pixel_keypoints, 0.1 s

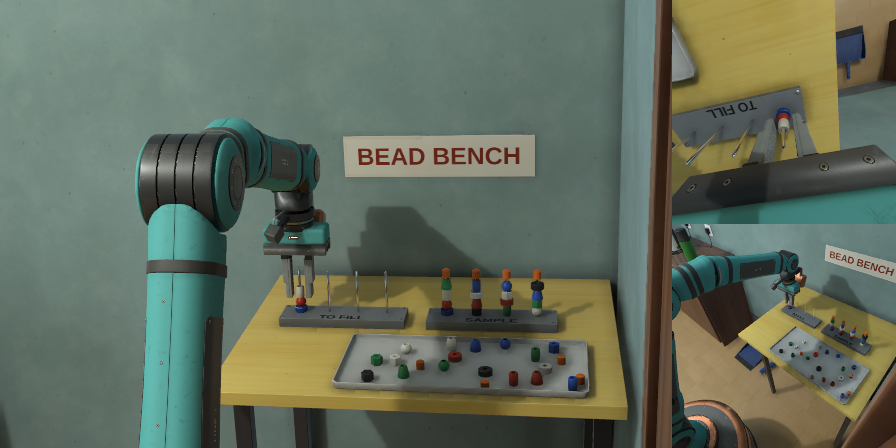R -64 117 1950, 5 95 30, -98 -1 18, 24. Camera 757, -5 -95 -30

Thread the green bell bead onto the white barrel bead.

R459497499
